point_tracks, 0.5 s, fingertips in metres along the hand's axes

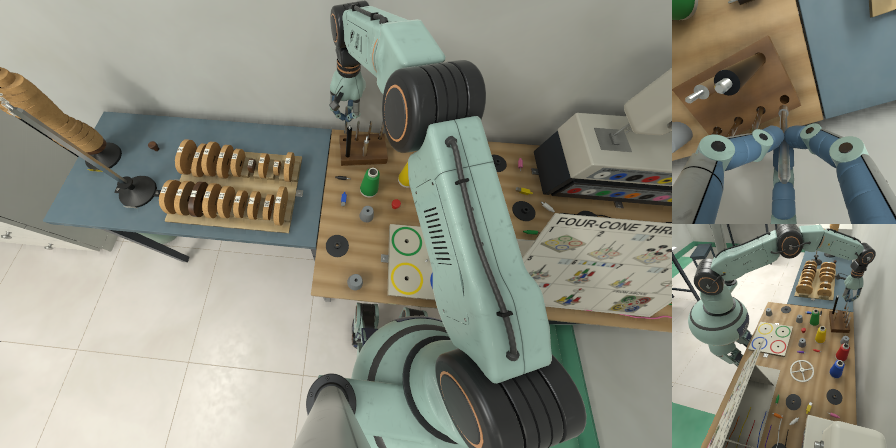R 32 -329 773, 0 37 93, -60 -74 29, 2, tips 0 -9 146, 8 5 146, -8 4 146. Base. Camera 740, 0 -36 -93
0: (347.2, 79.4, 0.661)
1: (347.6, 116.9, 0.769)
2: (343.2, 112.4, 0.776)
3 thumb: (0.000, -0.009, 0.146)
4 index: (0.008, 0.005, 0.146)
5 middle: (-0.008, 0.004, 0.146)
base: (0.000, 0.000, 0.000)

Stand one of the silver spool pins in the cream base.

0: (373.7, 74.7, 0.571)
1: (369.9, 117.8, 0.679)
2: (364.9, 112.9, 0.685)
3 thumb: (0.000, 0.004, 0.138)
4 index: (-0.010, -0.006, 0.133)
5 middle: (0.009, -0.005, 0.134)
